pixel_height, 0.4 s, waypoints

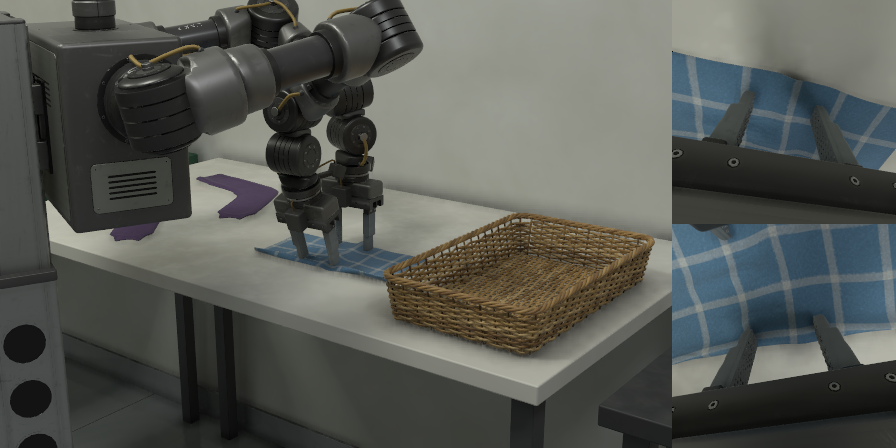R -42 569 1721, 18 95 25, 82 0 -58, 60. L 22 572 1809, 0 100 1, 82 0 -58, 60. Base. Camera 590, 0 29 96, 100 2 0

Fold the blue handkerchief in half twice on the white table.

R318256014500500500500 L353243011500500499500 B500500500
